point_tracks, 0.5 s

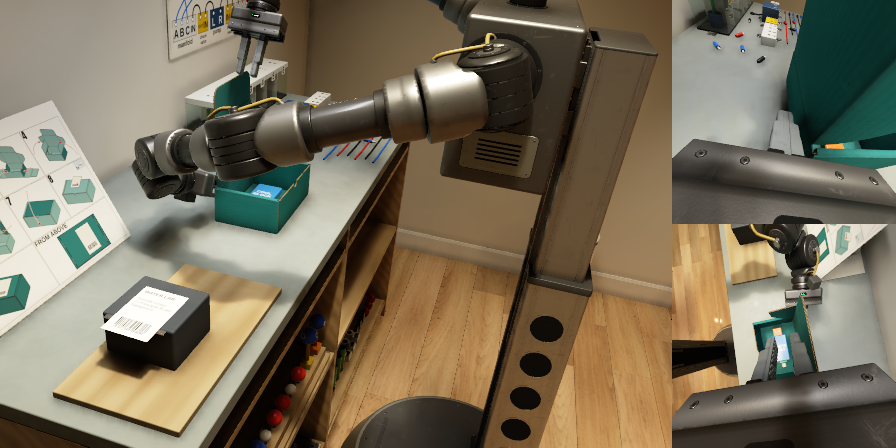R -184 -320 1283, -23 97 -1, -96 -23 17, 20. L -274 -90 1370, 32 2 95, 91 26 -32, 0. Base. Camera 663, 8 -88 -47
0: (259.9, 12.7, 1.284)
1: (255.4, 70.5, 1.280)
2: (237.6, 67.0, 1.286)
10: (181.4, 177.6, 1.257)
11: (215.4, 183.4, 1.367)
12: (207.7, 181.2, 1.374)
base: (0.000, 0.000, 0.000)

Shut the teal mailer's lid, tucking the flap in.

0: (228.1, 11.9, 1.262)
1: (223.0, 70.9, 1.260)
2: (205.1, 67.1, 1.266)
10: (181.4, 177.9, 1.256)
11: (215.5, 183.7, 1.367)
12: (207.7, 181.5, 1.373)
